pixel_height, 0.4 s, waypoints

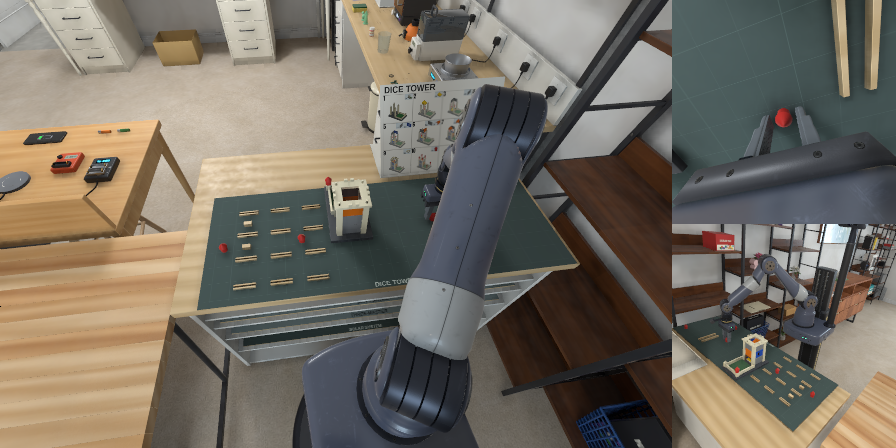R 307 717 569, 0 100 0, 99 0 13, 35. Base. Camera 747, 0 80 60, 100 0 0

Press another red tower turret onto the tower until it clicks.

R433214030500500500465 B500500500
